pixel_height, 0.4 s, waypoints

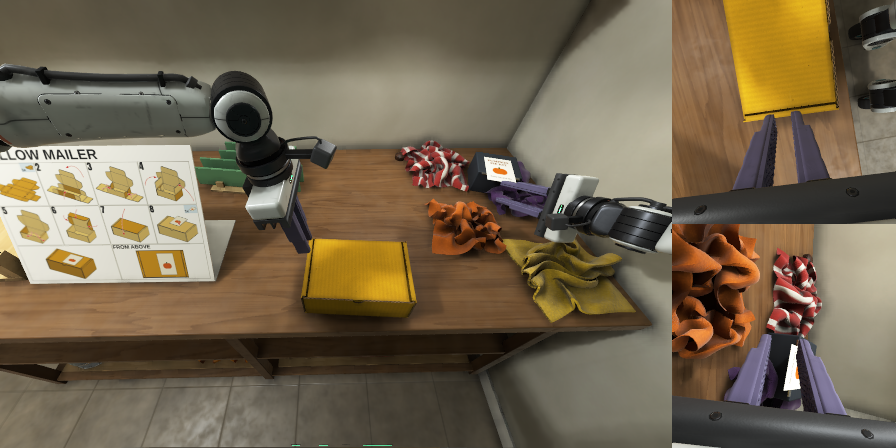R 421 425 477, -21 47 86, 9 -86 50, 30. L -61 384 294, 18 98 2, -5 3 -100, 18. Base. Head 0 49. Camera 535, 0 75 66, 100 0 0

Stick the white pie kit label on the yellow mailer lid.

R512185095515500503500 L303240151 B500500500 E501500
